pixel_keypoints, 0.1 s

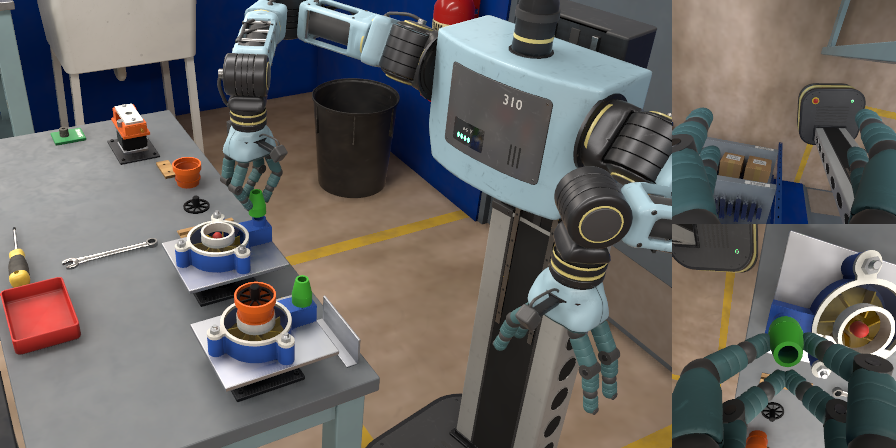R -148 -51 1348, -3 84 54, -73 35 -59, 20, tips 19 -16 130, 19 20 131, -19 5 130, -19 -4 131. L 261 167 930, -3 84 54, -64 -43 63, 112, tips 19 66 131, 19 -66 131, -19 -66 131, -19 66 131. Base. Camera 1682, 3 -84 -54

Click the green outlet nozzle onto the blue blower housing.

R413362501421451497409459504t500526487i500457471m500461466r500539465 L735588500 B500500500
